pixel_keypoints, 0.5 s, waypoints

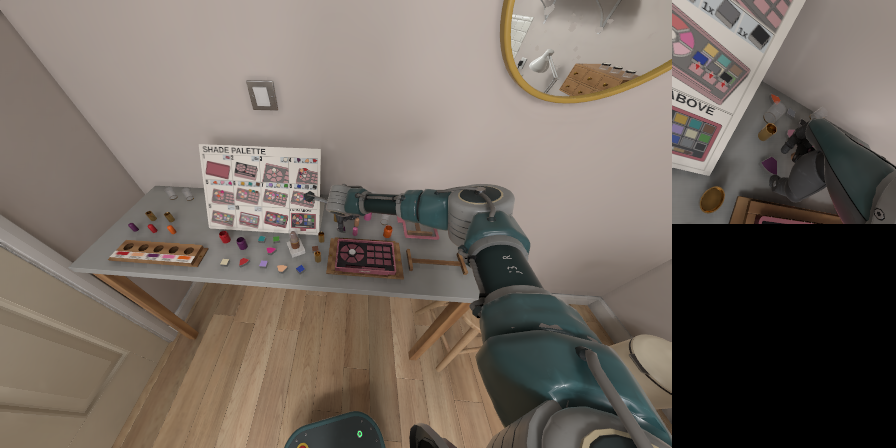R 27 -3 818, -1 69 72, 30 -68 66, 22, tips 15 21 125, 15 72 125, 6 44 74, -10 41 66, -21 39 59. Base. Camera 629, 0 -69 -72

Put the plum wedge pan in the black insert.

R508461506505504506508493506t500500500i500500500m500500500r500500500l499500499 B500500500
